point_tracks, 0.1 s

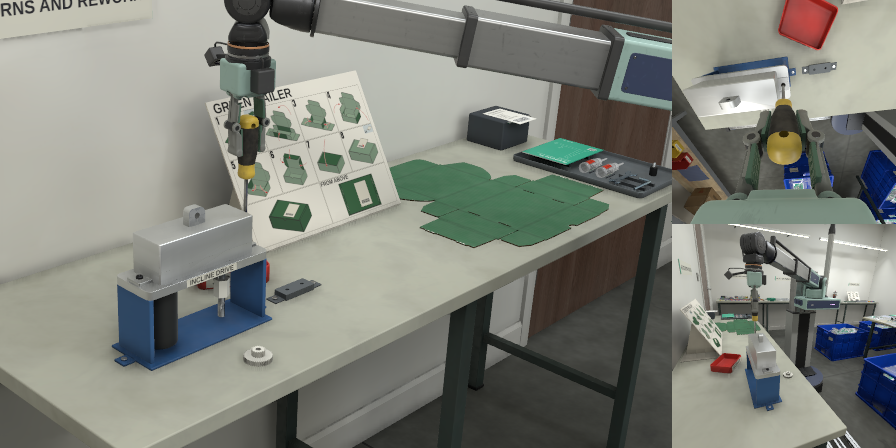R -140 -126 1634, -5 93 37, 75 -22 63, 31. Camera 1581, 5 -93 -38
0: (247.0, 67.0, 1.589)
1: (232.6, 145.2, 1.618)
2: (258.6, 139.7, 1.650)

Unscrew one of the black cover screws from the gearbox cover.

0: (247.8, 64.6, 1.587)
1: (231.4, 140.6, 1.626)
2: (261.5, 139.8, 1.638)
